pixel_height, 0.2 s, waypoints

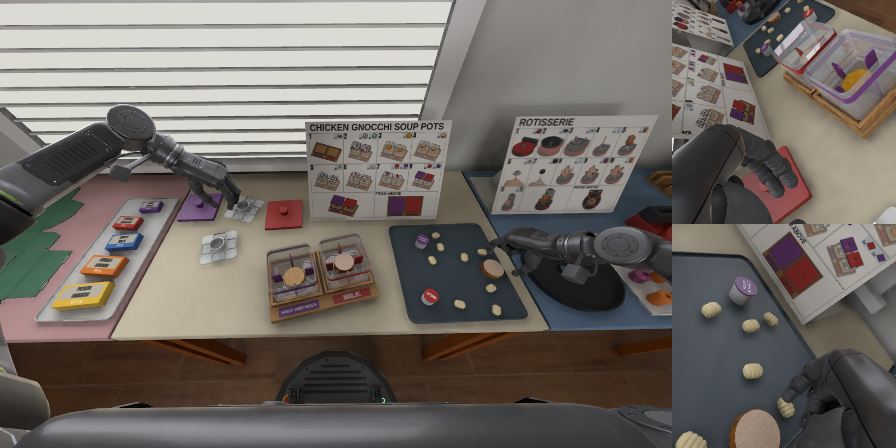R 440 524 287, 0 100 0, -51 0 86, 39, tips 15 9 124, 15 83 125, 7 44 74, -10 41 66, -22 39 59. L -295 424 399, 0 100 0, -100 0 -1, 26, tips 15 -26 124, 24 -67 125, 7 -67 125, -10 -40 66, -21 -39 60. Base. Head -1 50. Camera 586, 0 79 62, 100 0 0

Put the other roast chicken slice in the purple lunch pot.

R498263043500499500505t500496500i500504500m500500500r500500500l500500500 L221203162500500500501t500500500i500500500m500500500r500500500l500500500 B500500500
